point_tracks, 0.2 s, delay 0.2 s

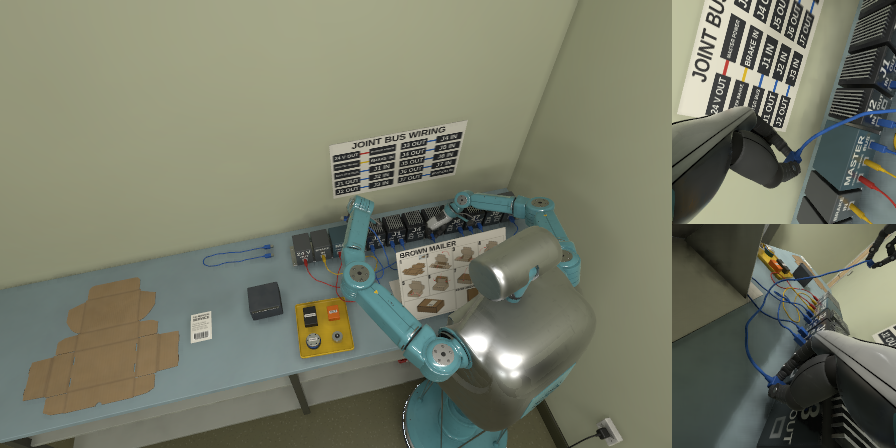R 415 52 1790, 1 62 79, -98 18 -13, 1, tips 16 35 124, 16 59 125, 7 45 64. L 49 -25 1598, -33 54 77, -16 78 -61, 3, tips 17 -34 124, 17 -59 125, 6 -45 62. Base. Camera 1492, -5 -63 -78
0: (437.1, 217.6, 1.696)
1: (434.5, 234.8, 1.791)
2: (429.7, 235.7, 1.789)
3: (0.016, 0.035, 0.124)
4: (0.016, 0.059, 0.125)
5: (0.007, 0.045, 0.064)
10: (359.9, 197.9, 1.506)
11: (347.5, 218.7, 1.591)
12: (348.3, 214.0, 1.605)
13: (0.017, -0.034, 0.124)
14: (0.017, -0.059, 0.125)
15: (0.006, -0.045, 0.062)
base: (0.000, 0.000, 0.000)

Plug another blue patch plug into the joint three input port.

0: (437.1, 215.0, 1.703)
1: (434.0, 232.0, 1.800)
2: (429.6, 232.8, 1.797)
3: (0.020, 0.074, 0.102)
4: (0.024, 0.019, 0.100)
5: (0.007, 0.045, 0.062)
10: (359.9, 197.7, 1.506)
11: (347.6, 218.3, 1.593)
12: (348.3, 214.3, 1.605)
13: (0.021, -0.051, 0.118)
14: (0.019, -0.042, 0.119)
